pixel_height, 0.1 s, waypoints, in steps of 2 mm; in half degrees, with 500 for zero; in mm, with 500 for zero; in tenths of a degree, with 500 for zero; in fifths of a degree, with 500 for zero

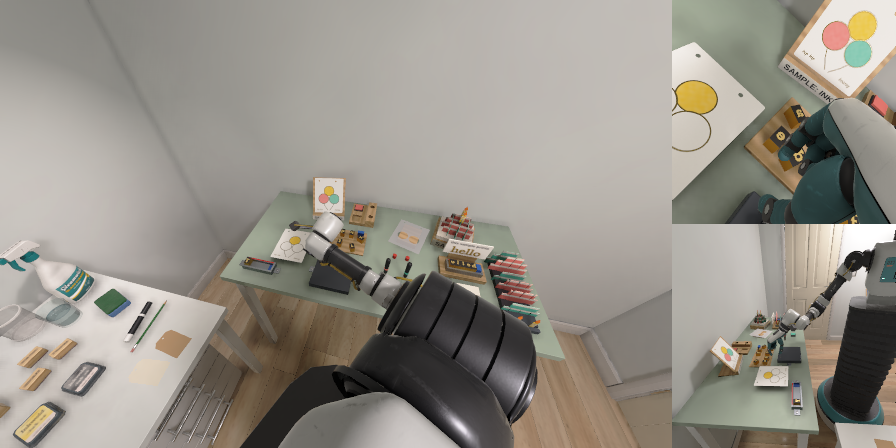R -59 655 569, -11 99 0, -2 0 100, 21, tips 15 22 125, 15 72 126, 7 43 74, -10 40 66, -21 39 60. Base. Head -51 44. Camera 1531, 0 70 72, 100 0 0

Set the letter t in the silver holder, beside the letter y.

R345238438500494496501t500500500i500500500m500500500r500500499l500500499 B500500500 E504500
